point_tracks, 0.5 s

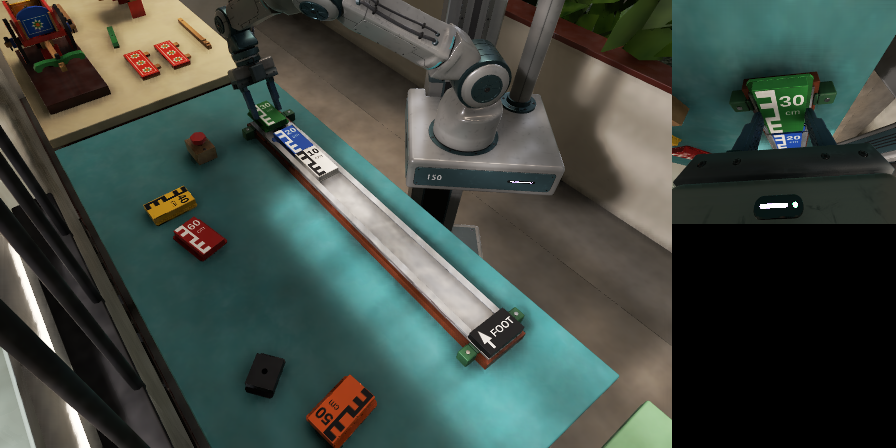R -179 -295 1224, 30 87 39, 81 -45 37, 55. Base. Camera 785, -1 -66 -75
0: (248.2, 62.6, 1.177)
1: (253.0, 114.3, 1.210)
2: (278.0, 103.9, 1.238)
base: (0.000, 0.000, 0.000)

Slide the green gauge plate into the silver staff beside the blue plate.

0: (258.3, 73.4, 1.156)
1: (264.5, 125.0, 1.191)
2: (286.5, 115.5, 1.216)
